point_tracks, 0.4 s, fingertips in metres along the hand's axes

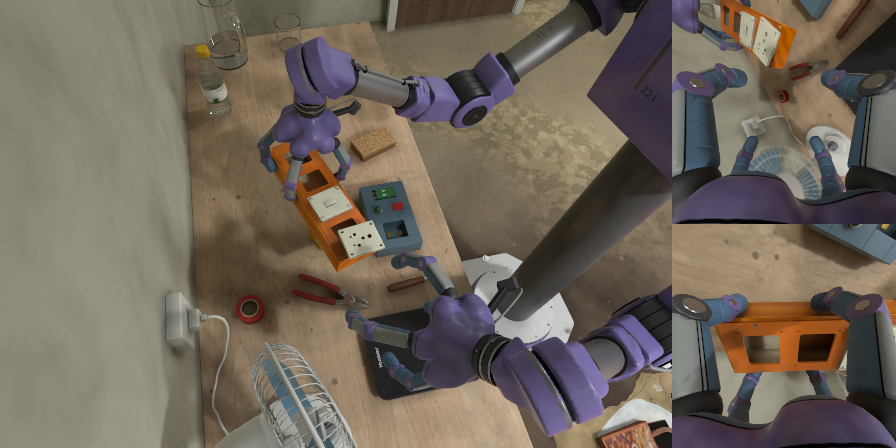R -72 -116 969, -12 55 82, -24 79 -57, 127, tips 0 -78 179, 69 -9 179, -7 69 179, -68 9 178. L 96 142 708, -52 -13 84, 85 2 53, 137, tips 0 79 179, 78 0 179, 0 -78 179, -78 0 179. Camera 947, 0 -50 -86
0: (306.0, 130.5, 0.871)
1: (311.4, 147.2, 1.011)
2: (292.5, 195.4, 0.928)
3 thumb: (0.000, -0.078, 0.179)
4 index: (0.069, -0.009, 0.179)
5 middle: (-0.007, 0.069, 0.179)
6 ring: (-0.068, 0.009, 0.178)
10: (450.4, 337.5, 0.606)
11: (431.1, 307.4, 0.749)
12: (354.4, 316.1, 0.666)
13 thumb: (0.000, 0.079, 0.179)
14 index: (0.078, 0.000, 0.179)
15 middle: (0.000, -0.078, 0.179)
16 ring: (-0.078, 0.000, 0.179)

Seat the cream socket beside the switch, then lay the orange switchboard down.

0: (310.2, 165.1, 0.824)
1: (313.9, 181.2, 0.959)
2: (298.2, 229.1, 0.883)
3 thumb: (-0.001, -0.060, 0.177)
4 index: (0.040, 0.019, 0.172)
5 middle: (0.020, 0.042, 0.172)
6 ring: (-0.043, -0.020, 0.172)
10: (413.3, 298.0, 0.587)
11: (416.5, 286.3, 0.727)
12: (334.1, 255.1, 0.670)
13 thumb: (0.000, 0.078, 0.179)
14 index: (0.079, 0.000, 0.179)
15 middle: (0.000, -0.079, 0.179)
16 ring: (-0.079, 0.000, 0.179)
